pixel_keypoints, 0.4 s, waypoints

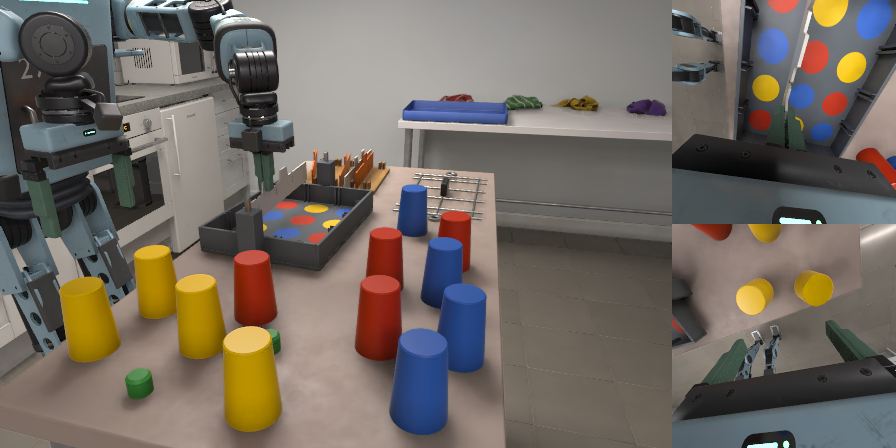R -323 -16 648, 1 93 37, -40 34 -85, 110. L -135 -78 945, 3 90 43, 94 13 -33, 2. Base. Camera 386, -1 -93 -37

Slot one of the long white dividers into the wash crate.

R238344500294458500213506500 L427355514435447508427446506
